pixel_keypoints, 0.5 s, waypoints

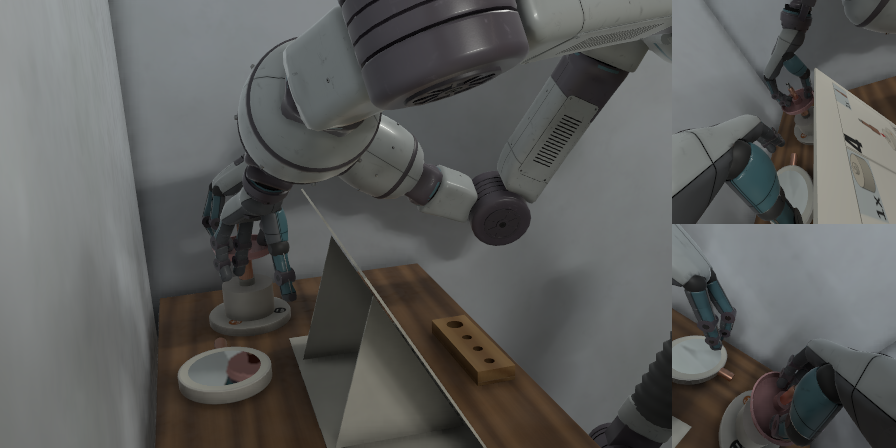R -167 25 1289, 4 96 28, -98 10 -20, 41, tips 21 24 153, 34 86 155, 9 86 154. L -117 82 1084, 6 95 29, 67 18 -72, 119, tips 21 14 152, 34 -130 154, 9 -130 154. Base. Camera 551, -6 -95 -29

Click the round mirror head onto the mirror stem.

R402408497425504498388509496t500502500i500504500m500504500 L415466500t500499500i500500500m500500500 B500500500
